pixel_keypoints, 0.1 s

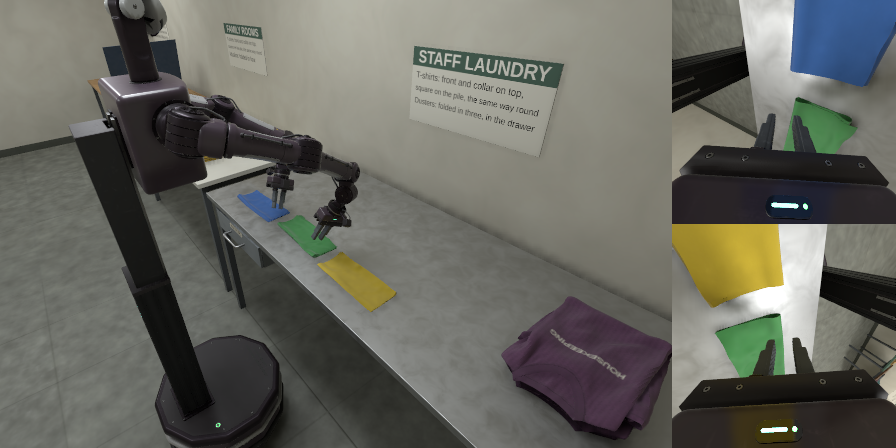R -67 46 1431, -50 73 46, -73 -8 -67, 24. L -251 -78 1636, -14 99 4, 74 8 67, 24. Base. Camera 1693, -4 -84 -54

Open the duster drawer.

R497480502486516501477515501 L445430502445472501437471501 B500501500
